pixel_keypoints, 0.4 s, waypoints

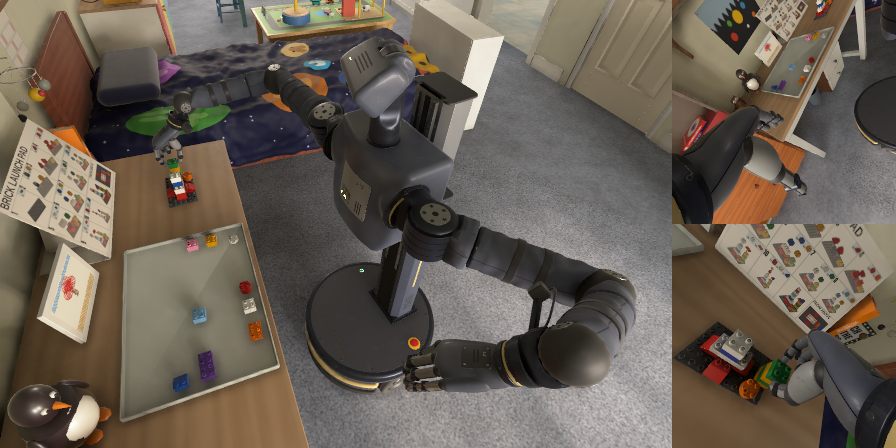R -583 -222 1294, -2 65 76, -90 31 -29, 19, tips 17 23 124, 16 69 125, 6 45 63, -10 43 56, -22 42 51. L 184 253 609, -2 67 74, 96 22 -17, 96, tips 15 12 123, 21 -106 124, 4 -106 125, -13 -107 122, -28 -104 102. Base. Camera 902, 2 -67 -74

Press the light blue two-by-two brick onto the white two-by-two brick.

R323360491343400493327406490t499491500i499509500m500499509r500498508l500499504 L629678500 B500500500
